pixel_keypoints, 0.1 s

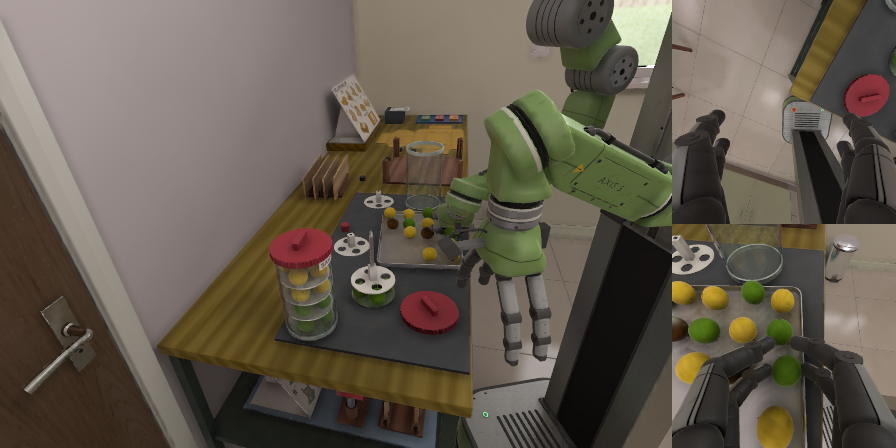R 336 5 1108, 14 28 95, 99 -1 -14, 15, tips 18 -17 145, 18 14 144, -18 27 146, -18 -22 146. L 226 123 528, 8 86 50, -13 -48 87, 126, tips 18 74 147, 18 -74 147, -18 -74 147, -18 74 147. Base. Camera 632, -8 -86 -50

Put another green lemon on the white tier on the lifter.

R618478495607497495616497497t500500500i500499500m500489497r500508498 L670522500 B500500500
